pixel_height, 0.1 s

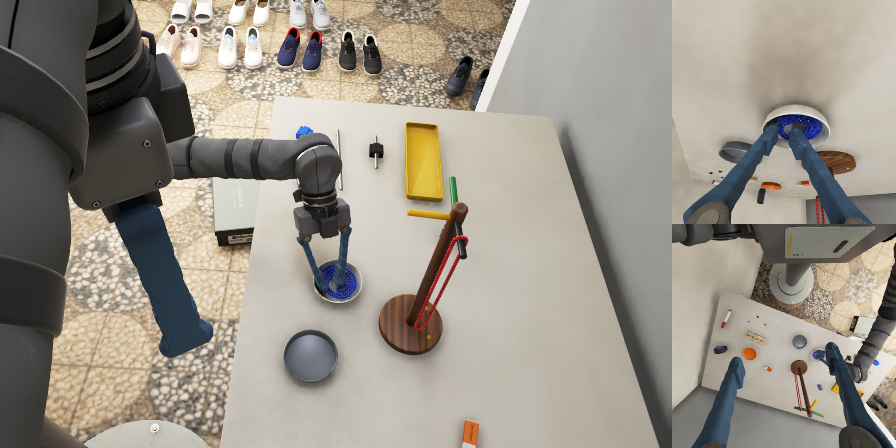R -110 319 200, 0 100 0, -48 0 87, 124. L 52 876 510, 17 86 -48, 94 0 33, 17. Camera 903, 6 80 60, 100 -7 0

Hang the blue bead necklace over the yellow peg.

R153256584 L328281021500500500501
